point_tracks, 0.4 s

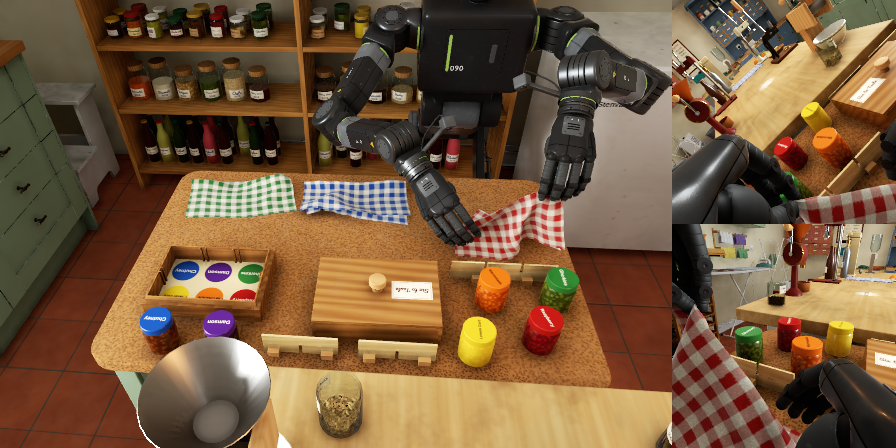R 265 3 1021, 65 66 39, 3 49 -87, 47, tips 15 16 124, 21 77 126, 4 78 125, -12 79 122, -28 80 109. L 382 -57 924, -5 88 47, 35 -42 83, 0, tips 17 -45 122, 23 -56 126, 4 -53 124, -13 -50 122, -28 -51 109. Base. Camera 1590, -3 -75 -66
0: (433.8, 183.2, 0.975)
1: (464.2, 216.7, 1.050)
2: (472.7, 233.1, 0.992)
3: (0.015, 0.016, 0.124)
4: (0.021, 0.077, 0.126)
5: (0.004, 0.078, 0.125)
6: (-0.012, 0.079, 0.122)
7: (-0.028, 0.080, 0.109)
10: (564.5, 126.5, 0.867)
11: (547.1, 189.0, 0.932)
12: (547.0, 193.2, 0.915)
13: (0.017, -0.045, 0.122)
14: (0.023, -0.056, 0.126)
15: (0.004, -0.053, 0.124)
16: (-0.013, -0.050, 0.122)
17: (-0.028, -0.051, 0.109)
base: (0.000, 0.000, 0.000)

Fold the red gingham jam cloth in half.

0: (435.4, 185.0, 0.976)
1: (465.9, 218.7, 1.050)
2: (474.1, 234.4, 0.995)
3: (0.015, 0.019, 0.124)
4: (0.021, 0.075, 0.126)
5: (0.004, 0.076, 0.125)
6: (-0.012, 0.076, 0.122)
7: (-0.028, 0.078, 0.109)
10: (564.6, 126.3, 0.867)
11: (547.1, 188.9, 0.932)
12: (547.0, 193.0, 0.915)
13: (0.019, -0.069, 0.110)
14: (0.020, -0.039, 0.118)
15: (0.005, -0.048, 0.122)
17: (-0.028, -0.052, 0.109)
